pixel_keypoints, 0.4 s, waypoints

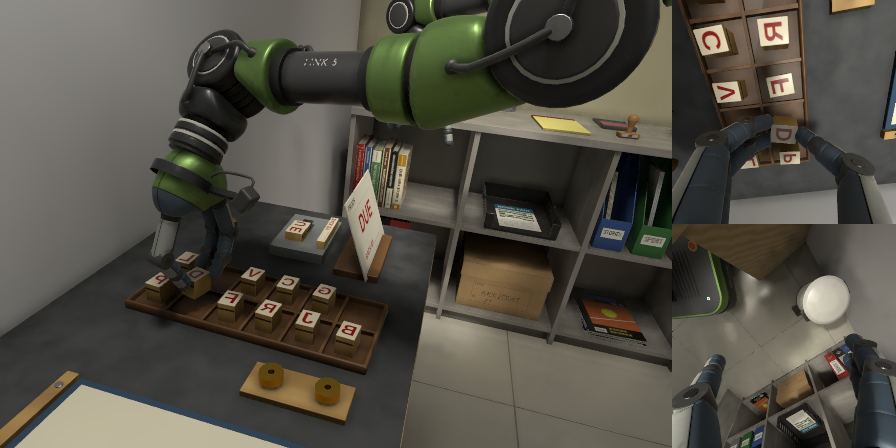R 184 -205 998, -8 90 44, -69 -36 63, 126, tips 0 -75 146, 12 74 147, -12 74 147. L -171 57 556, -9 90 44, -49 34 -80, 23, tips 0 20 145, 12 -20 147, -12 -20 146. Base. Camera 363, 8 -90 -44

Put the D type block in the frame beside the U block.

R592274500611371500557348500 L416388601406517619406501595t500488496i500511496m500511496 B500500500
